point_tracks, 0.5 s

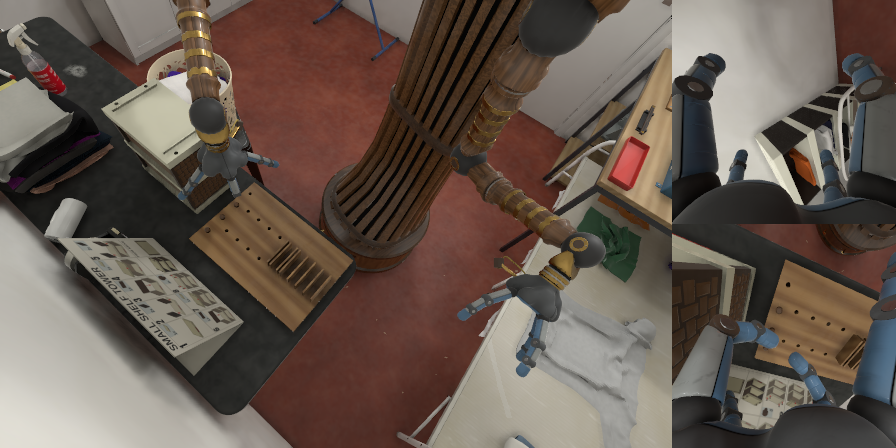R -322 -127 1011, -10 43 90, 45 83 -35, 27, tips 0 -23 163, 146 0 158, 0 23 163, -144 0 160. L 389 275 808, -62 76 20, -11 -33 94, 195, tips 0 110 179, 110 0 179, 0 -110 179, -110 0 179. Base. Camera 1803, 10 -43 -90
0: (222.0, 157.8, 0.903)
1: (227.6, 175.7, 1.019)
2: (232.7, 187.6, 1.003)
3: (0.000, -0.023, 0.163)
4: (0.146, 0.000, 0.158)
5: (0.000, 0.023, 0.163)
6: (-0.144, 0.000, 0.160)
10: (529.4, 299.8, 0.784)
11: (471.7, 309.3, 0.909)
12: (521.5, 367.4, 0.707)
13: (0.000, 0.110, 0.179)
14: (0.110, 0.000, 0.179)
15: (0.000, -0.110, 0.179)
16: (-0.110, 0.000, 0.179)
base: (0.000, 0.000, 0.000)

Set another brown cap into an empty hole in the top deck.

0: (228.0, 179.2, 1.011)
1: (232.2, 193.2, 1.127)
2: (236.8, 204.2, 1.110)
3: (0.000, -0.024, 0.163)
5: (0.000, 0.024, 0.163)
6: (-0.147, 0.000, 0.156)
10: (529.3, 300.0, 0.785)
11: (471.7, 309.5, 0.910)
12: (521.4, 367.5, 0.708)
